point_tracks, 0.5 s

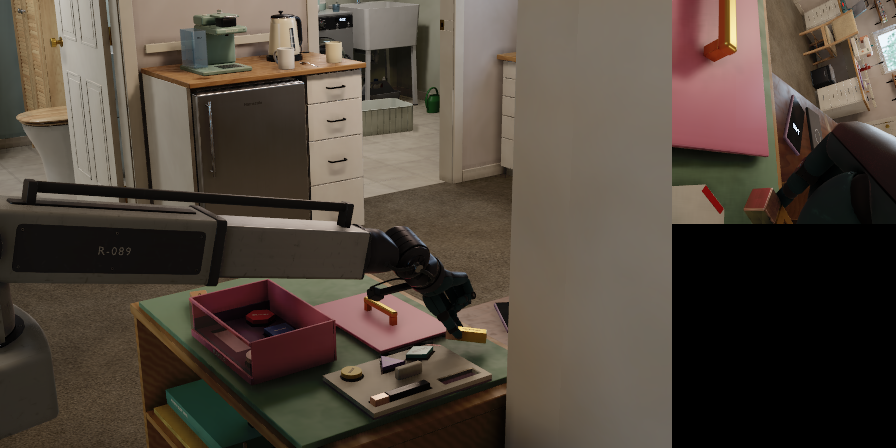R 218 186 1706, 47 86 20, 23 -34 91, 1, tips 15 33 121, 16 63 122, 7 34 81, -8 30 74, -17 31 65. Base. Camera 1554, -3 -95 -30
0: (426.2, 270.0, 1.682)
1: (455.9, 329.3, 1.697)
2: (457.2, 324.2, 1.715)
3: (0.015, 0.033, 0.121)
4: (0.016, 0.063, 0.122)
5: (0.007, 0.034, 0.081)
6: (-0.008, 0.030, 0.074)
7: (-0.017, 0.031, 0.065)
base: (0.000, 0.000, 0.000)

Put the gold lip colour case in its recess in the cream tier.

0: (423.5, 295.1, 1.553)
1: (454.3, 351.4, 1.596)
2: (449.1, 346.3, 1.614)
3: (0.016, 0.044, 0.118)
4: (0.018, 0.052, 0.119)
5: (0.007, 0.032, 0.074)
6: (-0.008, 0.028, 0.067)
7: (-0.016, 0.030, 0.059)
